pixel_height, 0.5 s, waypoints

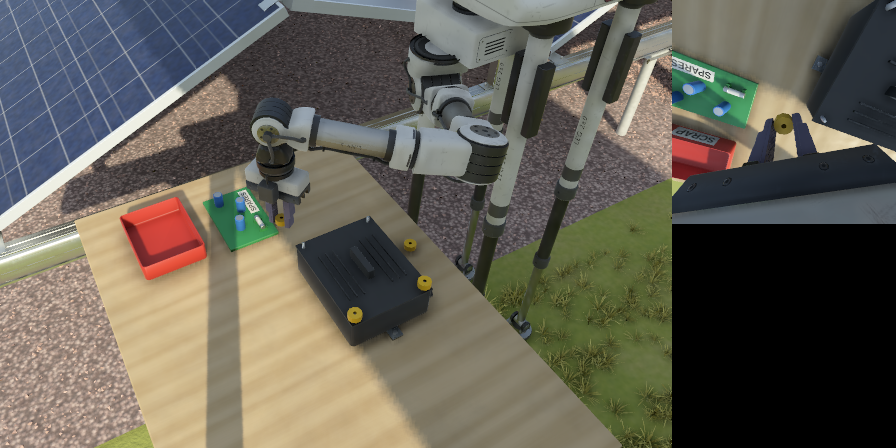R -109 810 835, 0 100 -1, 90 -1 -44, 24. Base. Camera 914, 0 70 71, 100 0 0

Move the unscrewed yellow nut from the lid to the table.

R279234052501625499492 B500500500
